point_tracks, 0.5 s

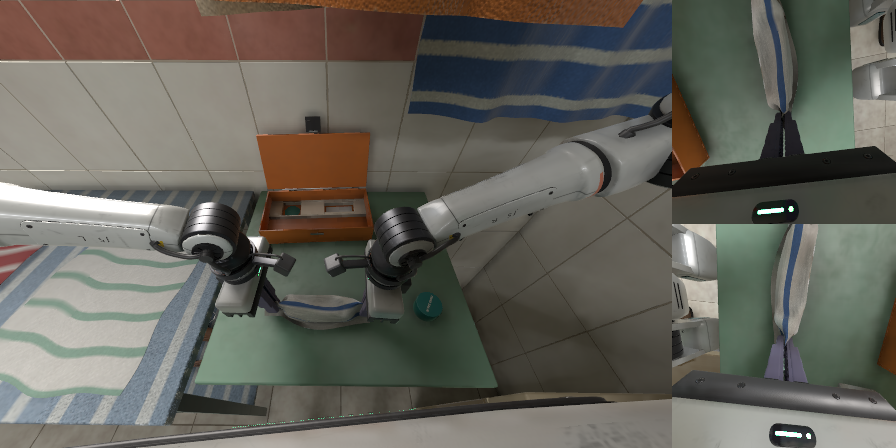R 65 183 484, -8 65 76, 5 -76 65, 4. L -138 177 491, 9 65 76, -5 76 -65, 4. Base. Head -4 49. Camera 520, 0 -66 -75
0: (377.5, 283.3, 0.393)
1: (365.2, 313.4, 0.477)
2: (364.8, 302.4, 0.492)
10: (251.4, 278.9, 0.400)
11: (270.5, 309.6, 0.483)
12: (273.1, 298.5, 0.499)
base: (0.000, 0.000, 0.000)
head: (-0.077, 0.852)

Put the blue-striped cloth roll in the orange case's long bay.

0: (375.9, 245.9, 0.389)
1: (363.2, 278.2, 0.479)
2: (362.6, 268.9, 0.492)
10: (247.7, 246.3, 0.389)
11: (268.8, 277.9, 0.481)
12: (270.5, 269.2, 0.493)
